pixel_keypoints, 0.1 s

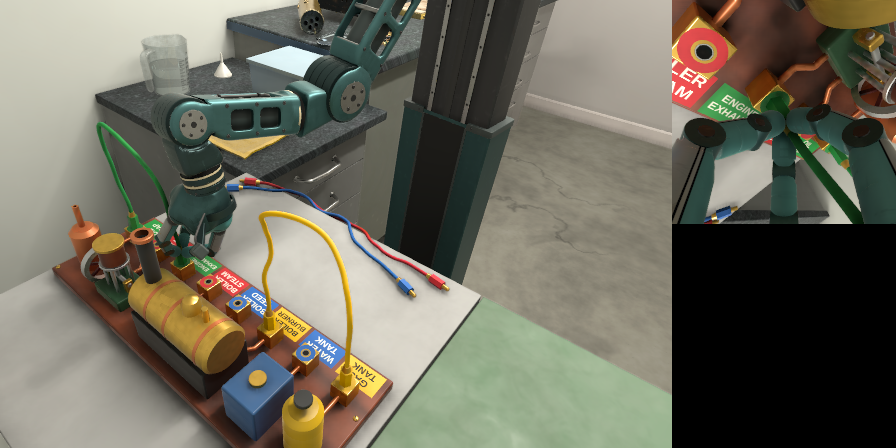R -257 40 749, -48 60 64, -82 -57 -8, 5, tips 0 -8 151, 10 6 152, -11 6 152. Base. Camera 581, 5 -79 -61

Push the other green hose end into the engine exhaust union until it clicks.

R366466501351538500342529501t500502499i492496496m507496497 B500500500
